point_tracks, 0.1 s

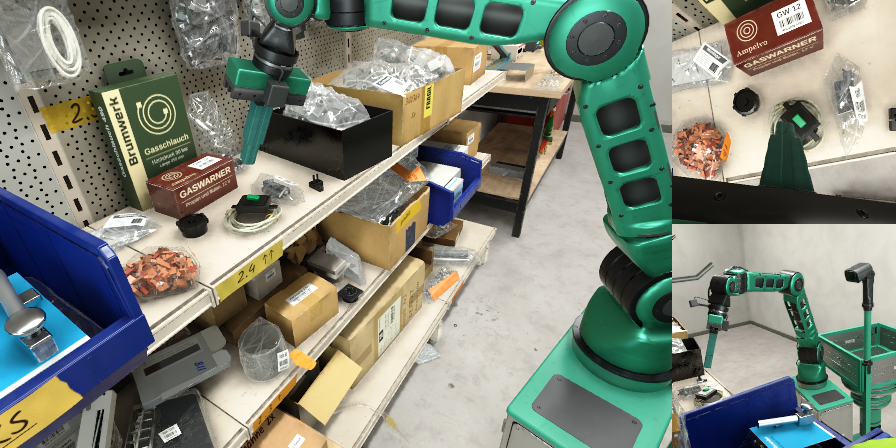R -160 -125 747, -35 74 58, 81 -8 58, 0. Camera 418, -6 -85 -53
0: (263.4, 93.8, 0.677)
1: (242.0, 154.4, 0.741)
2: (252.3, 154.6, 0.752)

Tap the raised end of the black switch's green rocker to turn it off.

0: (262.4, 96.4, 0.682)
1: (241.1, 156.4, 0.745)
2: (251.3, 156.6, 0.757)
